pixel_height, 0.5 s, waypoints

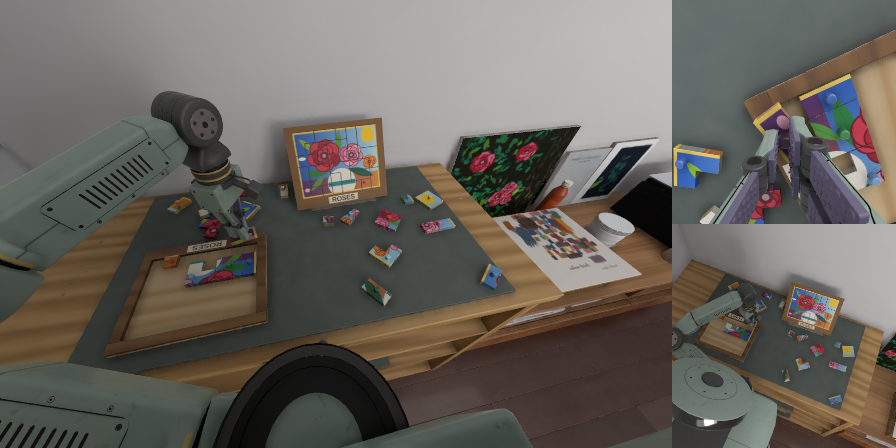R -219 384 342, 0 100 0, -22 0 -98, 9. Base. Camera 466, 0 73 68, 100 0 0

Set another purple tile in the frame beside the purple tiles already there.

R237235071499524500491 B500500500
